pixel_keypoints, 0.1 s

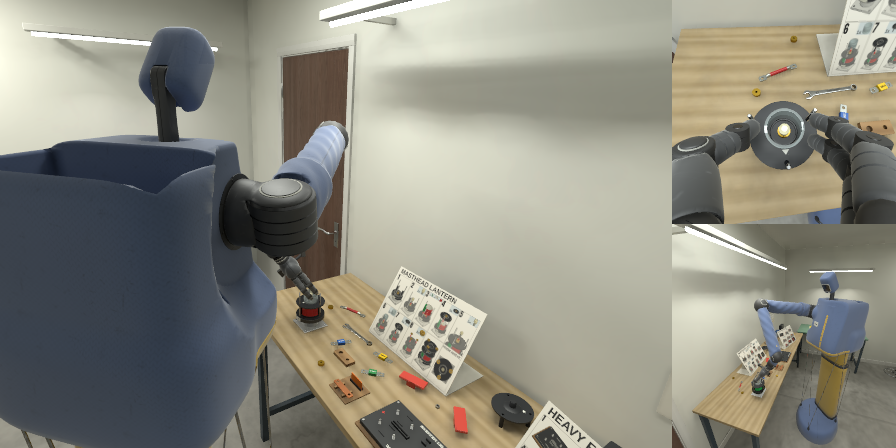R -114 265 1584, 51 72 48, 39 30 -87, 63, tips 0 -43 176, 15 42 178, -15 44 179. Base. Camera 1780, 3 -95 -32

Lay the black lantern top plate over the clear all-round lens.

R455557495468580495475593495t500499500i500500500m500499500 B500500500
